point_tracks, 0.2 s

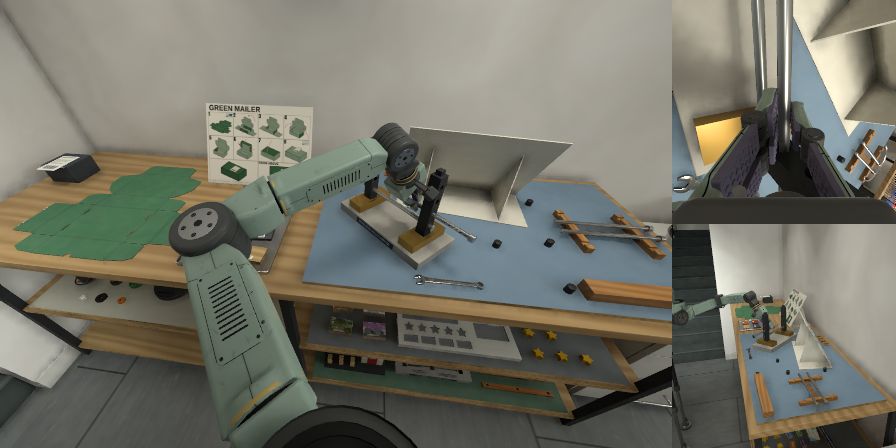R 211 -64 699, 40 34 85, 66 -75 -1, 10. Base. Camera 560, 0 -75 -66
0: (404.5, 178.2, 0.597)
1: (408.2, 203.8, 0.699)
2: (415.7, 195.4, 0.698)
base: (0.000, 0.000, 0.000)

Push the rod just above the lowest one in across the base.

0: (402.3, 176.9, 0.601)
1: (407.6, 201.0, 0.703)
2: (412.4, 195.6, 0.703)
